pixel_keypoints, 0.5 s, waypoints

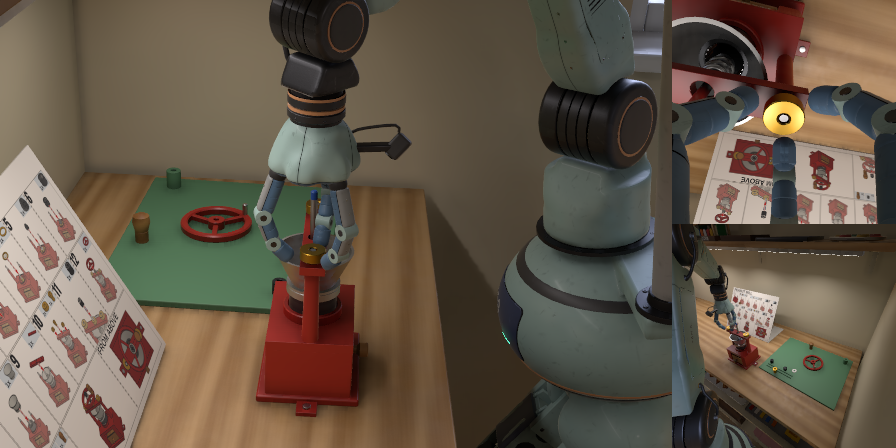R -26 25 1071, -4 89 45, -33 41 -85, 39, tips 0 -28 147, 24 13 146, -24 14 147. Base. Camera 692, 4 -90 -44

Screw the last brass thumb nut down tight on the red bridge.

R478379500483518496467546505t500506500i496498500m505497500 B500500500
